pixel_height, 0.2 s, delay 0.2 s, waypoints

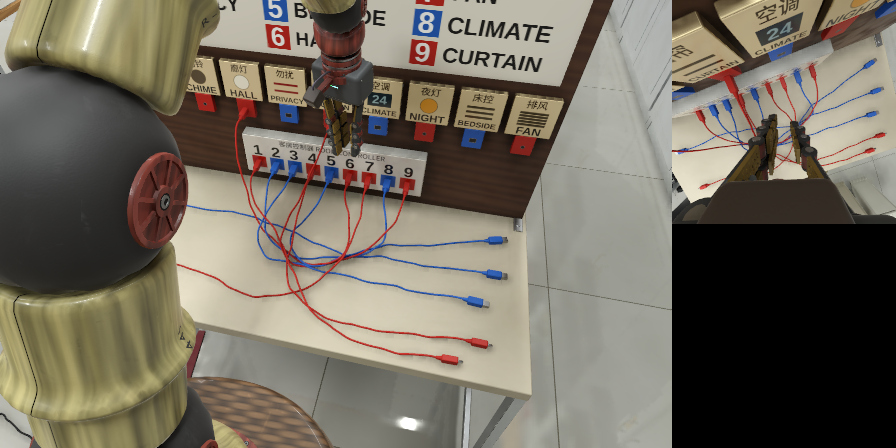R 17 567 713, 6 99 10, 85 0 -53, 20. Camera 820, -1 74 67, 100 1 0

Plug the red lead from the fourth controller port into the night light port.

R390206199500550500500
